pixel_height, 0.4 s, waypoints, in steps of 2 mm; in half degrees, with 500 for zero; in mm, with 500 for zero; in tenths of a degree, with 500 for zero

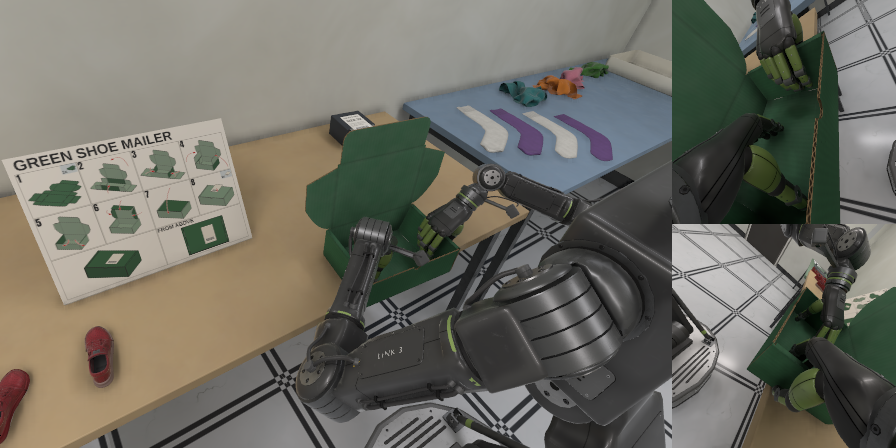R 347 709 731, -6 100 -5, -83 -7 -55, 30, tips 15 32 124, 21 77 125, 4 76 125, -12 74 122, -28 69 109. L 193 721 665, 0 100 2, -42 2 -91, 96, tips 15 12 123, 21 -106 124, 4 -107 125, -12 -107 122, -28 -103 103. Base. Camera 1516, 8 66 75, 99 -12 0

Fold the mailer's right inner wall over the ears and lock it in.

R436250403500500499470t505538480i499475494m500486496r500493499l500501500 L378271394496500501493t499500500i500500500m500508502r500501500l500498499 B501500500
